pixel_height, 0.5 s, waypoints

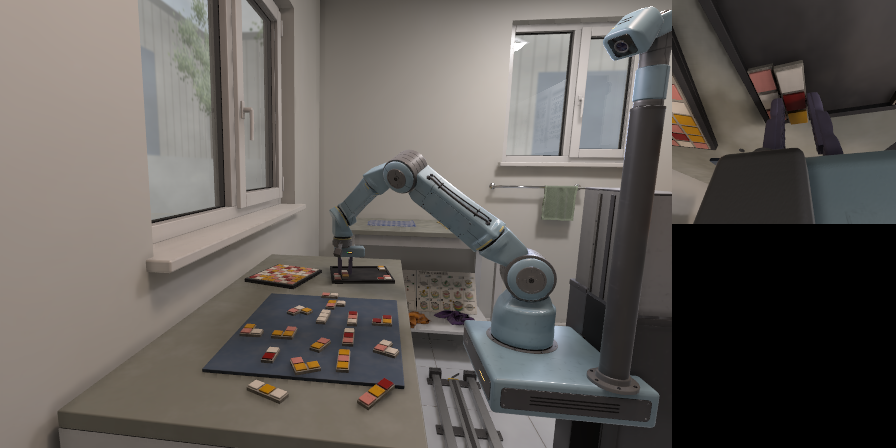R 24 353 1266, -1 100 0, 100 1 5, 23. Base. Camera 386, 0 15 99, 100 -1 0

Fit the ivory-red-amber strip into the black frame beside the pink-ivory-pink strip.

R340271029500500500494 B500500500
